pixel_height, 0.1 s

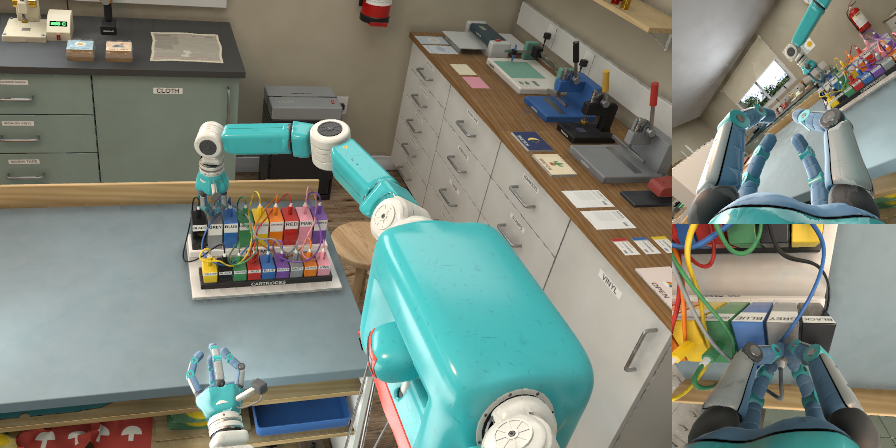R -196 988 1445, 4 100 6, -86 0 52, 2, tips 0 -6 122, 4 0 121, 0 10 122, -14 0 123. L -117 938 895, -30 -26 92, 95 0 31, 30, tips 0 22 123, 22 0 123, 0 -22 123, -22 0 123. Base. Camera 1123, 7 56 82, 99 -12 0

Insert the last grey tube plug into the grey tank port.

R213212128500500499498t500533467i461500451m500457450r544500451 L211354185500500500500t500500500i500500499m500500500r500500500 B500500500
